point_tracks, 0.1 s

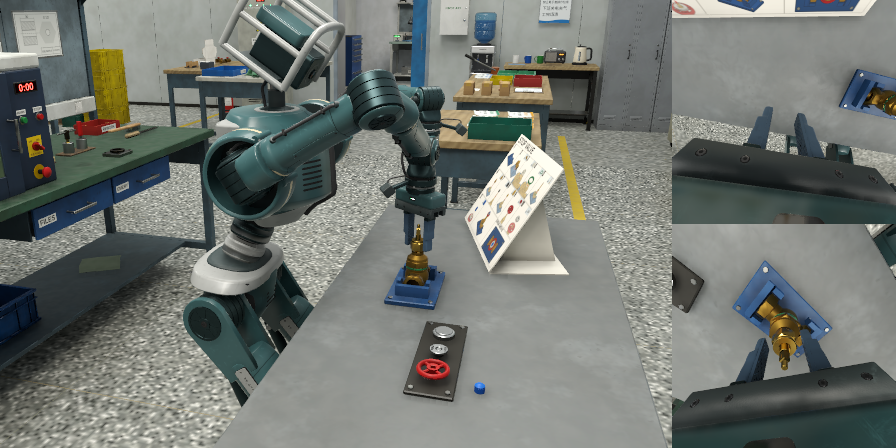R 185 41 1410, 0 95 32, -63 -25 74, 46. L 233 -116 1638, 0 94 33, -29 31 -90, 32. Base. Camera 1434, -1 -95 -32
0: (419.4, 189.9, 1.371)
1: (428.0, 245.4, 1.385)
2: (406.8, 237.4, 1.434)
10: (426.6, 133.0, 1.599)
11: (422.9, 181.1, 1.615)
12: (426.0, 176.1, 1.662)
base: (0.000, 0.000, 0.000)

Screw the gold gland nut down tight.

0: (419.4, 189.9, 1.371)
1: (423.3, 243.7, 1.396)
2: (411.2, 239.1, 1.424)
10: (426.5, 133.0, 1.599)
11: (422.8, 181.1, 1.615)
12: (426.0, 176.1, 1.662)
